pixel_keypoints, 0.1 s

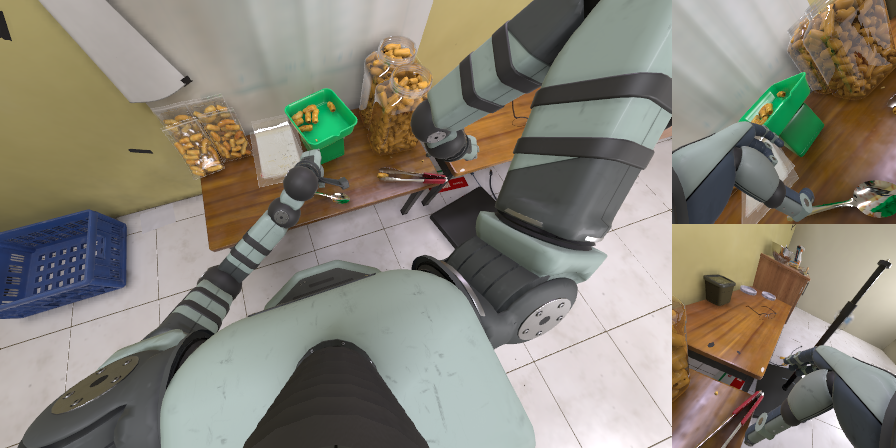R 300 -192 598, 0 -5 100, 99 -12 0, 81, tips 13 -10 103, 18 89 104, 3 90 105, -11 90 102. L -43 -151 644, 17 15 97, 14 97 -18, 42, tips 13 -2 101, 13 -77 101, 5 -36 62, -8 -34 56. Camera 671, 0 -36 -93

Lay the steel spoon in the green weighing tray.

R638369501592395501629388500 L470395514485436511482410509t500495496i500503498m500500500r500500500
